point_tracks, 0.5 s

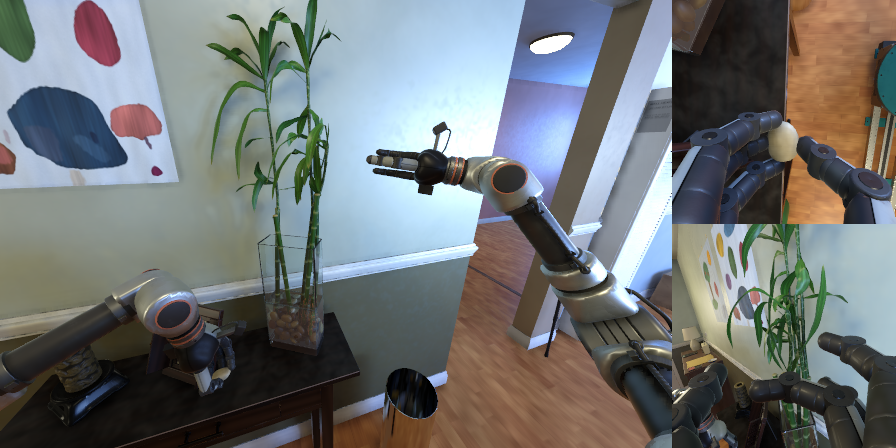R 101 -147 527, -93 -21 29, 34 -21 92, 26, tips 0 -61 145, 23 38 146, 0 -17 119, -23 38 147. L -264 337 506, 12 85 51, 26 47 -84, 22, tips 0 19 144, 23 -11 146, 0 -21 147, -23 -5 146. Base. Head -16 19. Camera 1409, 0 -95 -33
0: (431.8, 167.5, 0.492)
1: (376.1, 159.9, 0.506)
2: (379.3, 160.9, 0.549)
3: (0.000, -0.061, 0.145)
4: (0.023, 0.038, 0.146)
5: (0.000, -0.017, 0.119)
6: (-0.023, 0.038, 0.147)
10: (195.0, 341.3, 0.445)
11: (216.4, 382.3, 0.488)
12: (219.8, 362.9, 0.524)
13: (0.000, 0.019, 0.144)
14: (0.023, -0.011, 0.146)
15: (0.000, -0.021, 0.147)
16: (-0.023, -0.005, 0.146)
base: (0.000, 0.000, 0.000)
head: (-0.281, 0.331)

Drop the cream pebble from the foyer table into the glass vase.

0: (431.8, 167.5, 0.492)
1: (376.1, 159.9, 0.506)
2: (379.3, 160.8, 0.549)
6: (-0.023, 0.037, 0.146)
10: (193.7, 322.2, 0.416)
11: (232.3, 348.0, 0.489)
12: (229.9, 337.1, 0.508)
13: (0.000, 0.009, 0.140)
14: (0.023, -0.004, 0.144)
15: (0.000, -0.012, 0.144)
16: (-0.023, -0.003, 0.144)
